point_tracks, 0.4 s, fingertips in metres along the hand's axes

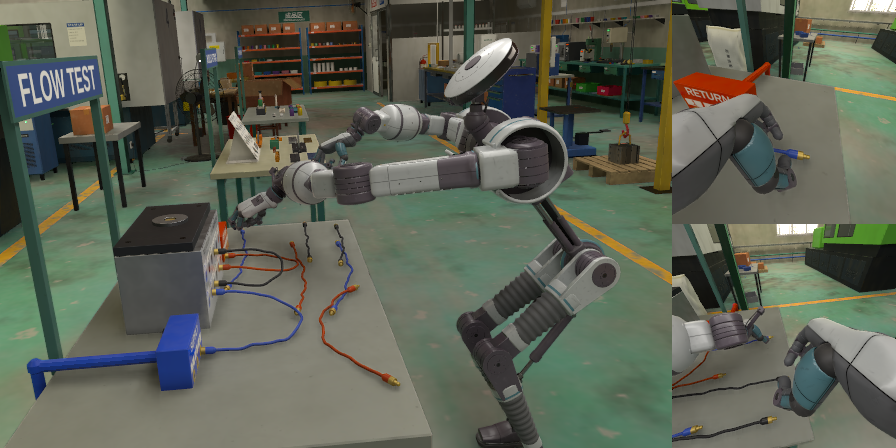R -30 -189 2322, -14 96 -26, -94 -5 33, 10, tips 24 37 133, 26 80 135, 9 54 93. L -332 12 2284, -28 69 67, 80 -21 56, 19, tips 24 -31 133, 25 -85 135, 8 -54 93. Base. Camera 667, -5 -96 -28
0: (331.4, 142.0, 2.353)
1: (330.6, 172.0, 2.317)
2: (323.1, 171.8, 2.327)
3 thumb: (0.024, 0.037, 0.133)
4 index: (0.026, 0.080, 0.135)
5 middle: (0.009, 0.054, 0.093)
10: (250.3, 203.0, 2.204)
11: (248.5, 225.2, 2.295)
12: (239.2, 227.5, 2.273)
13 thumb: (0.024, -0.031, 0.133)
14 index: (0.025, -0.085, 0.135)
15 middle: (0.008, -0.054, 0.093)
base: (0.000, 0.000, 0.000)

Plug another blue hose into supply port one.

0: (331.4, 142.0, 2.353)
1: (330.7, 172.0, 2.317)
2: (323.0, 171.8, 2.327)
4 index: (0.026, 0.079, 0.135)
5 middle: (0.009, 0.055, 0.094)
10: (247.8, 212.5, 2.206)
11: (246.3, 234.2, 2.297)
12: (236.8, 236.4, 2.276)
13 thumb: (0.024, -0.030, 0.133)
14 index: (0.025, -0.086, 0.135)
